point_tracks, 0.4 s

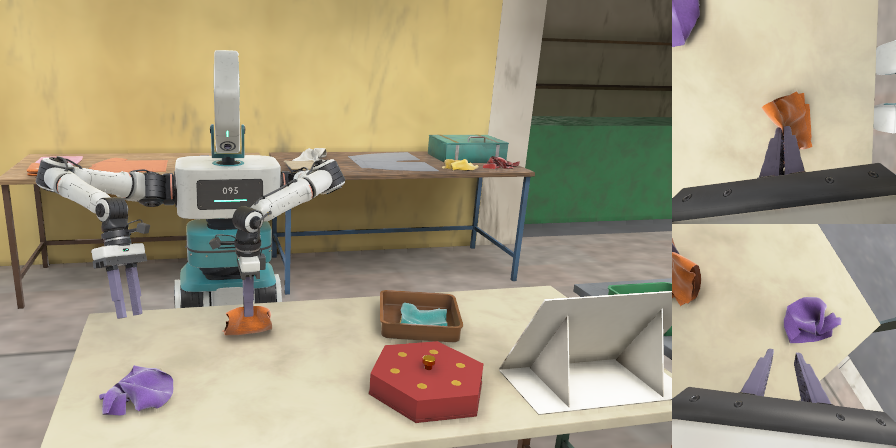R -511 217 1503, 19 98 -7, -48 3 -88, 39. L -237 235 1641, -4 95 30, -25 -30 92, 3. Base. Camera 1606, 4 -95 -30
0: (120.2, 263.1, 1.511)
1: (137.5, 308.9, 1.529)
2: (119.0, 312.7, 1.477)
10: (247.1, 268.6, 1.605)
11: (246.8, 308.0, 1.652)
12: (247.8, 311.7, 1.631)
base: (0.000, 0.000, 0.000)

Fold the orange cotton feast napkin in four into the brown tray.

0: (120.2, 263.0, 1.511)
1: (137.5, 308.9, 1.529)
2: (119.0, 312.6, 1.477)
10: (248.6, 253.0, 1.607)
11: (248.3, 292.9, 1.654)
12: (249.5, 296.0, 1.635)
